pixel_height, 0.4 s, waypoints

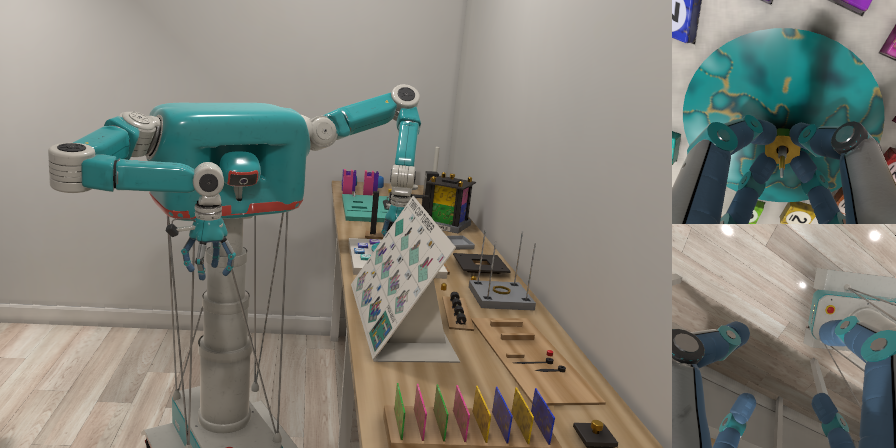R -264 538 1368, 1 100 0, 15 0 99, 67, tips 0 -40 123, 41 0 123, 0 40 123, -40 0 123. L 225 610 1853, -1 100 -1, 37 2 93, 19, tips 0 15 122, 16 0 123, 0 -17 123, -16 0 123. Base. Camera 665, 2 29 96, 100 -6 0

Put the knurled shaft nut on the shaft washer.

R208268127500500500501i499500500m500500500r500500500 L395243055500550500485t500492496i488499494m501513494r512499494 B500500500
